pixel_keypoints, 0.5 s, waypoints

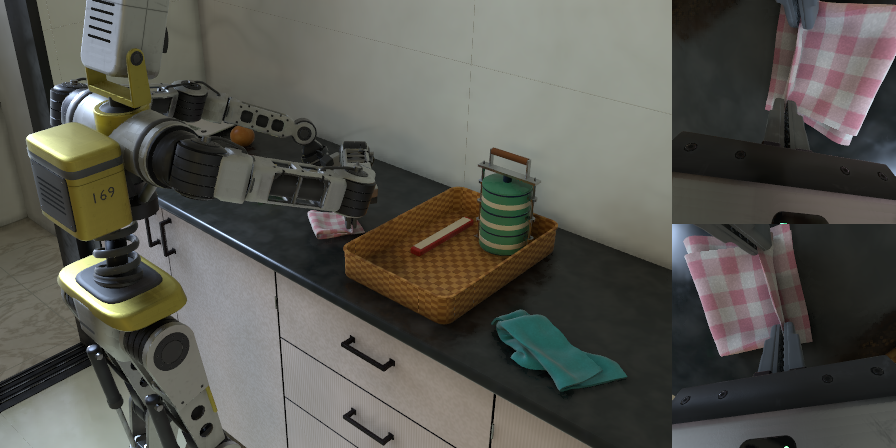R 36 -3 1930, -3 73 68, 98 -13 17, 3. L 9 -49 2011, 43 86 29, -90 44 2, 3. Base. Camera 962, -2 -87 -48

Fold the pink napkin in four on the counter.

R516440500505499499522495501 L482407500495475500510464500
